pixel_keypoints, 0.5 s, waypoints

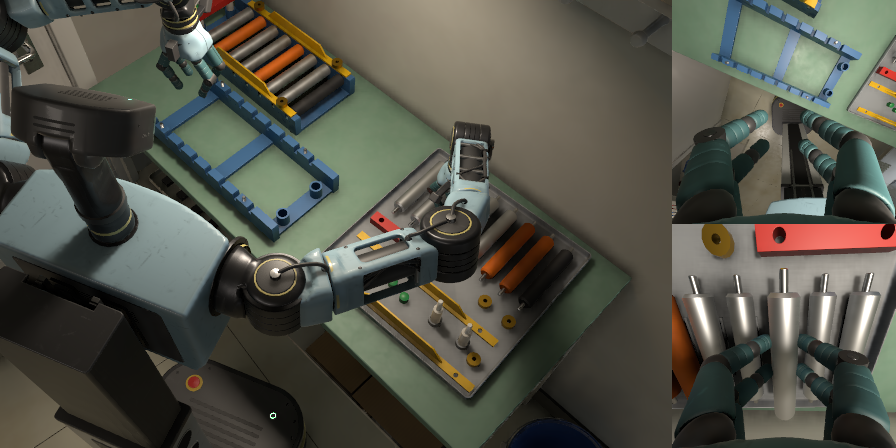R 249 -40 1447, 0 53 85, -72 -59 36, 22, tips 19 -18 129, 19 20 130, -19 20 130, -19 -19 130. L -258 -264 1236, -1 53 85, 93 32 -19, 32, tips 19 24 131, 19 -24 130, -19 -24 130, -19 24 131. Base. Camera 1264, 0 -53 -85

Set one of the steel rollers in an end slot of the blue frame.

R552390478554447481544436478t500527486i500459472m500459472r500540474 L347209500373292499345278500t500500501i500499500m500499500r500500499 B500500500
